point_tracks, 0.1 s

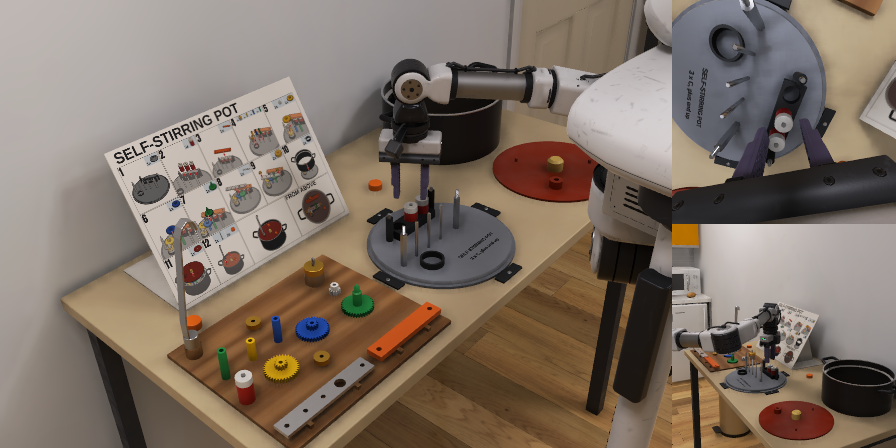R 142 -62 1447, 5 84 54, -98 -6 19, 40. Base. Camera 835, -6 -84 -54
0: (409.3, 134.0, 1.382)
1: (424.9, 191.5, 1.442)
2: (393.6, 189.7, 1.453)
base: (0.000, 0.000, 0.000)

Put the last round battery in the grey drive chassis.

0: (400.6, 136.4, 1.354)
1: (417.0, 194.9, 1.414)
2: (385.1, 193.2, 1.425)
